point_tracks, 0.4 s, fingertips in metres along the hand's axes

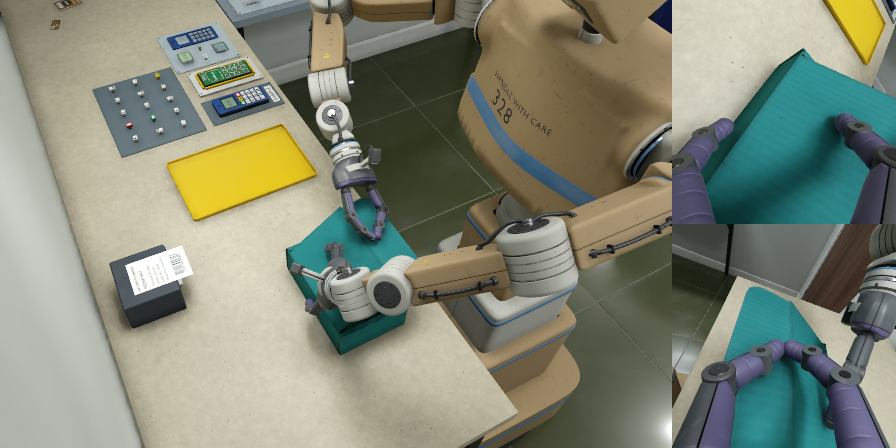R 69 17 1126, 31 92 -23, -82 13 -56, 0, tips 0 -7 146, 0 6 147. L -31 100 1148, -26 -3 96, 34 -94 6, 93, tips 0 55 147, 0 -55 147. Base. Camera 1053, 2 -63 -78
0: (352.1, 173.6, 1.154)
1: (376.4, 231.2, 1.132)
2: (368.0, 232.7, 1.121)
3 thumb: (0.000, -0.007, 0.146)
4 index: (0.000, 0.006, 0.147)
10: (335.4, 283.5, 1.033)
11: (328.7, 247.5, 1.152)
12: (308.7, 303.5, 1.145)
13 thumb: (0.000, 0.055, 0.147)
14 index: (0.000, -0.055, 0.147)
base: (0.000, 0.000, 0.000)

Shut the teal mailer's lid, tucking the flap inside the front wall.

0: (353.4, 174.9, 1.159)
1: (377.3, 232.4, 1.137)
2: (368.9, 233.9, 1.126)
3 thumb: (0.000, -0.005, 0.144)
4 index: (0.000, 0.000, 0.145)
10: (335.4, 283.3, 1.032)
11: (328.8, 247.1, 1.152)
12: (308.4, 303.7, 1.145)
13 thumb: (0.000, 0.055, 0.146)
